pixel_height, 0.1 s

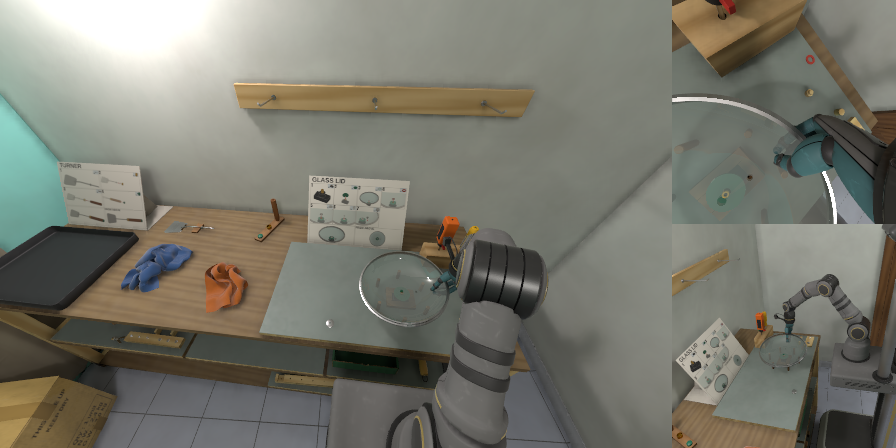R 317 642 404, -67 74 4, 74 67 -4, 0, tips 11 40 102, 19 50 104, 3 50 104. Base. Camera 747, 0 67 75, 100 0 0

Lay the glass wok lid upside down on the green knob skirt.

R433288103500500501500t502521488i499488495m501487493 B500500500
